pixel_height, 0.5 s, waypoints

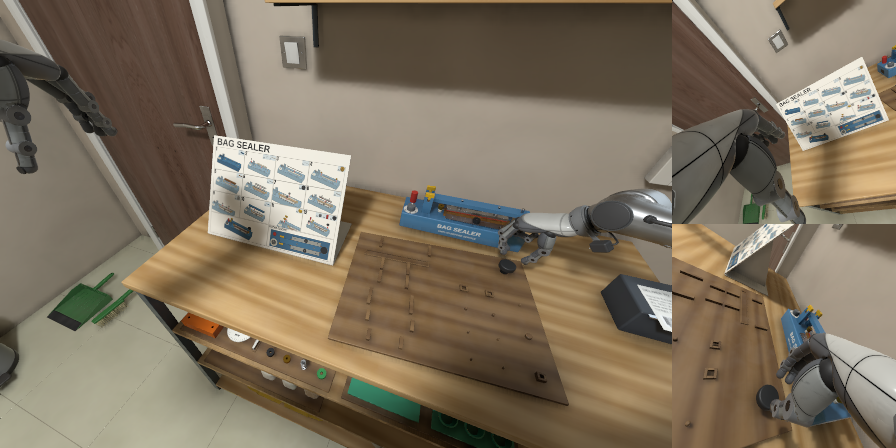R 455 489 460, -2 100 3, -64 -4 77, 32, tips 15 27 134, 25 74 135, 7 75 135, -11 43 71. L -373 153 357, 0 100 0, -6 0 -100, 104, tips 9 10 133, 25 -112 135, 6 -113 135, -11 -113 131. Base. Camera 567, 0 65 76, 100 0 0

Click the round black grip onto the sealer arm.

R513255071500500500514t498492500i500508500m500508500r500500499 L070142414 B500500499
